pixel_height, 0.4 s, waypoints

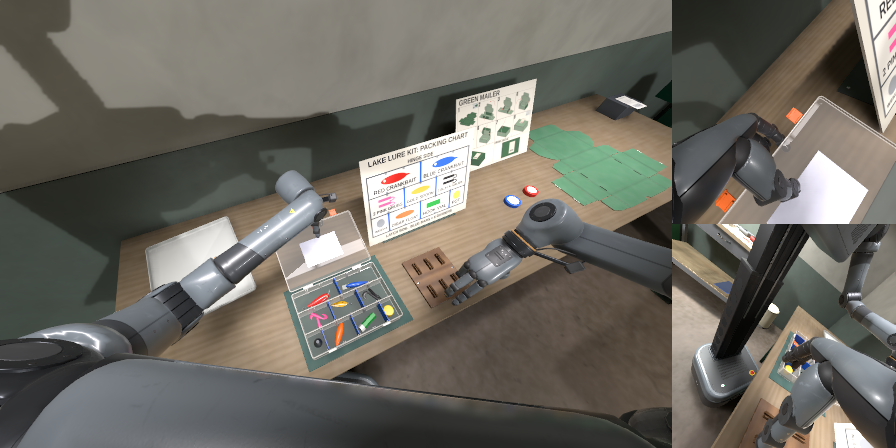R 332 574 220, -5 100 -5, -91 -7 -41, 96, tips 17 -13 122, 29 105 124, 6 107 125, -13 40 66. L -59 639 445, 15 93 -33, 4 -34 -94, 24, tips 17 -19 124, 26 -76 125, 6 -44 75, -13 -40 66. Base. Head 6 54. Camera 729, 0 81 58, 100 0 0

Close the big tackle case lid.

R470287155501499501500t500500500i501502499m500500500r500500500 L318224159528514509498t500500500i500503500m500500501r500500501 B500500500
